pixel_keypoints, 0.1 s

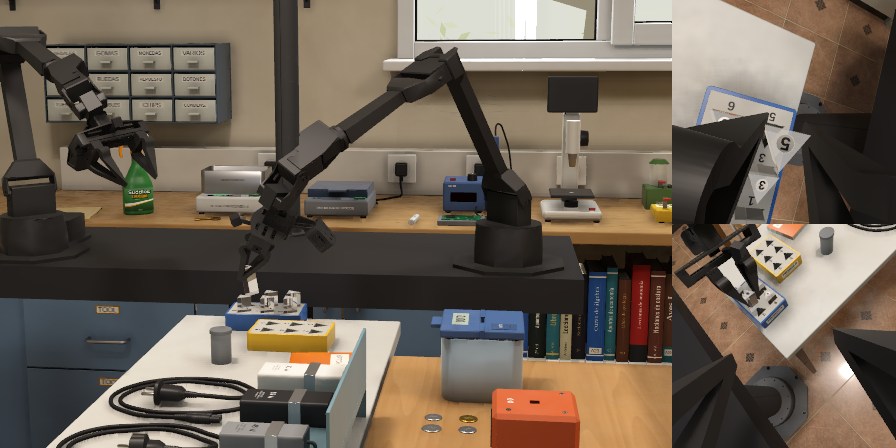R -344 -80 1938, 57 78 -25, -63 23 -74, 66. L -155 84 1915, -41 84 35, 10 -34 93, 23. Camera 506, -1 -98 -18

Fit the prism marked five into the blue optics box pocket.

R266351500320422500283437500 L437495501411576500407590502
